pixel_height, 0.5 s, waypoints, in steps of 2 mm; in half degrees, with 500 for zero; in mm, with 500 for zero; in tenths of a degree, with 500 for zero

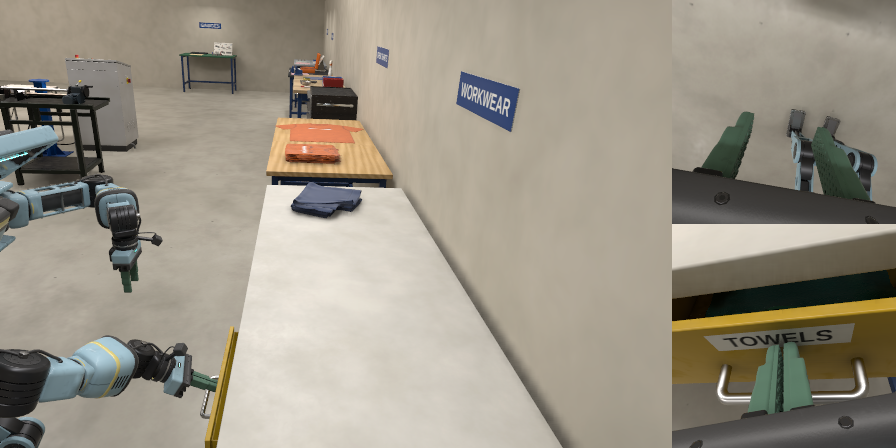R -275 878 955, 82 53 20, 23 0 -97, 3. L -569 733 1205, 0 100 1, 9 1 -100, 54. Base. Camera 1614, 2 39 92, 100 -5 0

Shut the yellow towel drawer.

R216385367500500500504 L130282440 B500500500
